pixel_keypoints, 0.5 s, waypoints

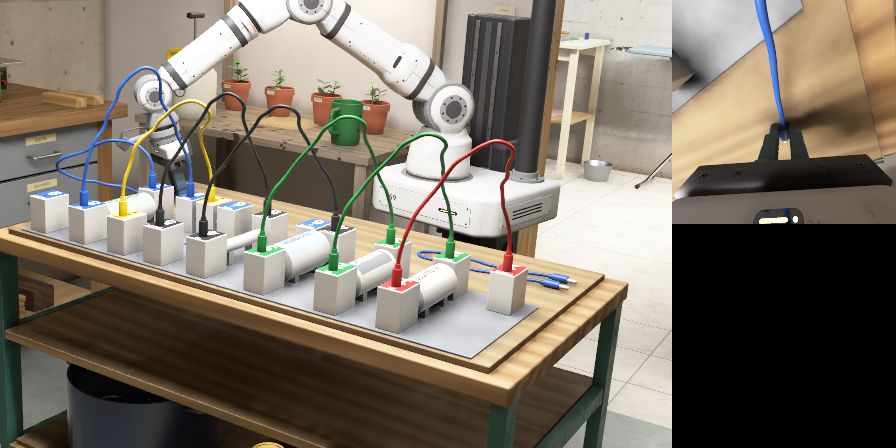R -328 -62 2079, 21 91 35, -51 -21 84, 13. Base. Camera 1424, 6 -96 -28

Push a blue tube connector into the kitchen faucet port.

R326313482335398482332397477 B500500500
